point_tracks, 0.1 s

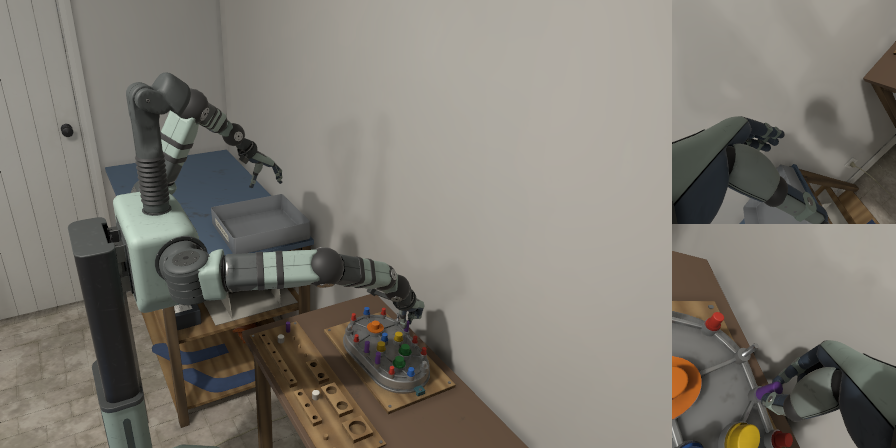R 210 288 1641, -4 88 47, 68 -32 66, 5, tips 13 26 105, 13 49 106, 6 37 54, -9 35 48. L -232 -136 1860, -3 88 47, -89 19 -42, 81, tips 13 10 103, 18 -89 104, 3 -89 105, -11 -90 102. Base. Camera 1108, 3 -88 -47
0: (411.2, 287.8, 1.584)
1: (404.2, 323.5, 1.632)
2: (409.2, 319.8, 1.649)
3: (0.013, 0.026, 0.105)
4: (0.013, 0.049, 0.106)
5: (0.006, 0.037, 0.054)
6: (-0.009, 0.035, 0.048)
10: (263.9, 147.6, 1.803)
11: (250.5, 184.3, 1.839)
12: (279.0, 179.4, 1.881)
13: (0.013, 0.010, 0.103)
14: (0.018, -0.089, 0.104)
15: (0.003, -0.089, 0.105)
16: (-0.011, -0.090, 0.102)
base: (0.000, 0.000, 0.000)

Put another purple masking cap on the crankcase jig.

0: (411.3, 287.7, 1.582)
1: (404.2, 323.5, 1.631)
2: (409.4, 319.7, 1.648)
3: (0.013, 0.025, 0.105)
4: (0.013, 0.050, 0.106)
6: (-0.009, 0.034, 0.049)
10: (263.8, 147.6, 1.803)
11: (250.5, 184.3, 1.839)
12: (279.0, 179.4, 1.881)
